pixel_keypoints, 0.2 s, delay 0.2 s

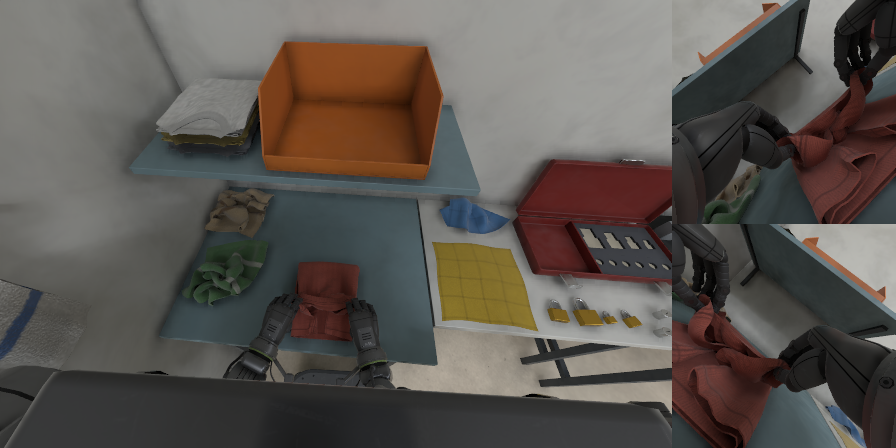R 38 217 624, -15 -18 97, -14 -97 -20, 0, tips 14 37 102, 18 50 105, 3 48 105, -11 44 102, -23 45 92. L -101 209 634, 27 -16 95, -26 94 23, 2, tips 14 -35 102, 18 -51 106, 3 -49 105, -11 -45 102, -23 -46 92. Base. Head 3 54. Camera 1472, 0 -58 -81

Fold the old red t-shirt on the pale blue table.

R525671509514633508513622508t500511495i499490496m500497499r500499500l500500500 L438660508460625505461618509t501489495i499510496m500504498r500500500l500500500 B500500500 E499500
